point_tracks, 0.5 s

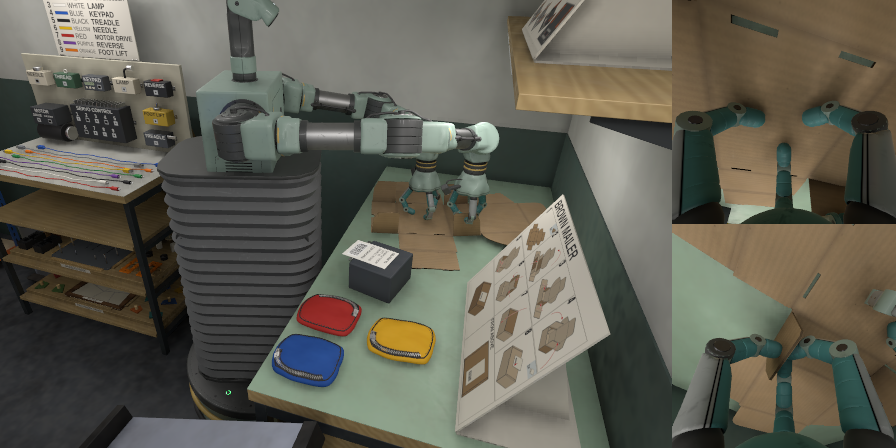R 370 -10 1228, 0 87 49, 8 -49 87, 2, tips 0 -11 133, 6 5 132, -8 5 132. L 271 -27 1355, 2 91 41, 76 -28 58, 45, tips 0 30 133, 26 -16 132, -27 -15 132. Base. Camera 645, 1 -87 -49
0: (471.6, 180.5, 1.170)
1: (466.0, 221.4, 1.219)
2: (464.6, 217.6, 1.238)
3: (0.000, -0.011, 0.133)
4: (0.006, 0.005, 0.132)
5: (-0.008, 0.005, 0.132)
10: (424.1, 177.9, 1.305)
11: (428.1, 211.7, 1.374)
12: (414.7, 217.3, 1.336)
13: (0.000, 0.030, 0.133)
14: (0.026, -0.016, 0.132)
15: (-0.027, -0.015, 0.132)
base: (0.000, 0.000, 0.000)

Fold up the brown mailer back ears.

0: (440.0, 181.5, 1.176)
1: (445.9, 221.2, 1.222)
2: (444.9, 217.7, 1.240)
3: (0.000, -0.005, 0.129)
4: (0.001, 0.000, 0.128)
5: (0.000, 0.000, 0.128)
10: (423.7, 180.6, 1.311)
11: (428.2, 214.1, 1.380)
12: (413.9, 220.0, 1.340)
13: (0.000, 0.032, 0.134)
14: (0.030, -0.016, 0.137)
15: (-0.027, -0.016, 0.132)
